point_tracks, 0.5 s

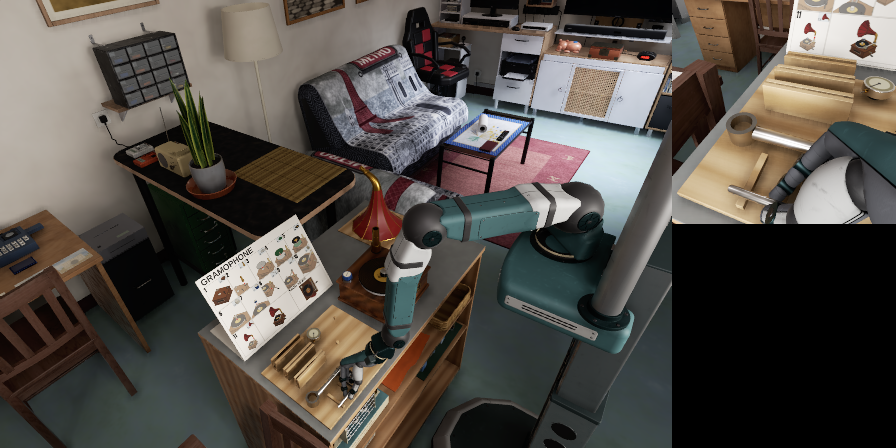R 35 479 1160, -16 99 2, -72 -13 69, 0, tips 15 37 124, 17 55 126, 7 44 68. Base. Camera 1107, -7 -79 -60
0: (353.9, 350.5, 1.157)
1: (349.9, 393.5, 1.153)
2: (344.7, 390.6, 1.167)
3: (0.015, 0.037, 0.124)
4: (0.017, 0.055, 0.126)
5: (0.007, 0.044, 0.068)
base: (0.000, 0.000, 0.000)

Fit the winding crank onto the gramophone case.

0: (355.1, 345.5, 1.152)
1: (354.0, 387.2, 1.158)
2: (348.4, 384.6, 1.171)
3: (0.016, 0.044, 0.122)
4: (0.017, 0.049, 0.124)
5: (0.007, 0.045, 0.064)
